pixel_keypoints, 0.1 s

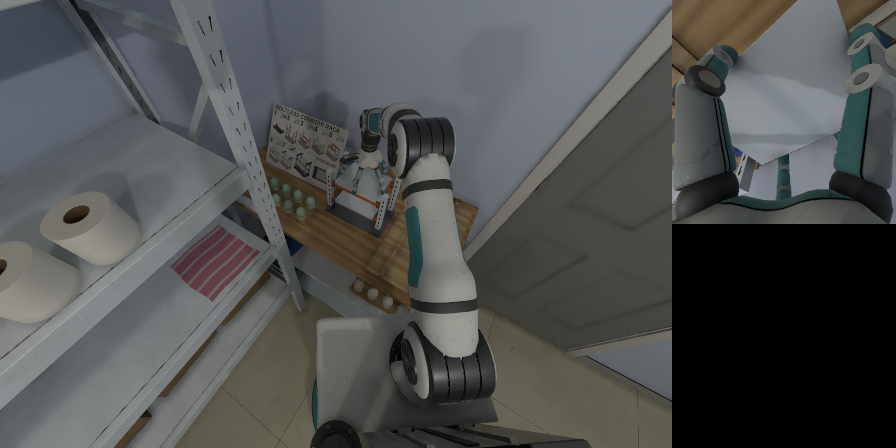R 116 -183 1021, 0 57 82, 54 -69 48, 147, tips 0 -85 147, 98 -32 141, 47 65 147, -47 65 147, -96 -31 142. Base. Camera 952, 0 -57 -82

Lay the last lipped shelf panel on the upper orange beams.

R531396504518450508537415500t500520503i493502504m502485501r498486501l504501502 B500500500
